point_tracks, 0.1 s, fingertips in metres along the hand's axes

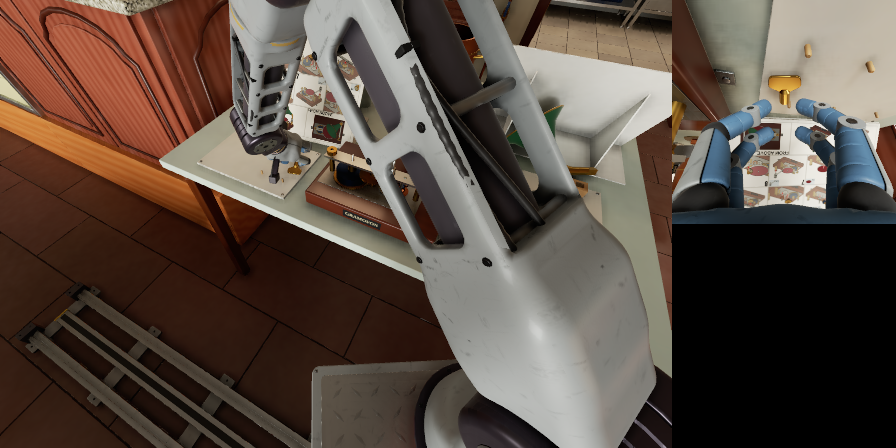R -114 -188 774, 13 -4 99, -98 -15 12, 26, tips 18 -21 147, 18 21 147, -18 21 147, -18 -21 146. Base. Head -3 53. Camera 555, 0 -61 -79
0: (278.8, 143.5, 0.655)
1: (301.4, 154.9, 0.772)
2: (284.9, 152.8, 0.777)
3 thumb: (0.018, -0.021, 0.147)
4 index: (0.018, 0.021, 0.147)
5 middle: (-0.018, 0.021, 0.147)
6 ring: (-0.018, -0.021, 0.146)
base: (0.000, 0.000, 0.000)
head: (-0.044, 0.918)

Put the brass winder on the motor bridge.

0: (278.6, 153.0, 0.655)
1: (301.2, 156.7, 0.770)
2: (284.4, 155.0, 0.775)
5 middle: (-0.018, 0.021, 0.146)
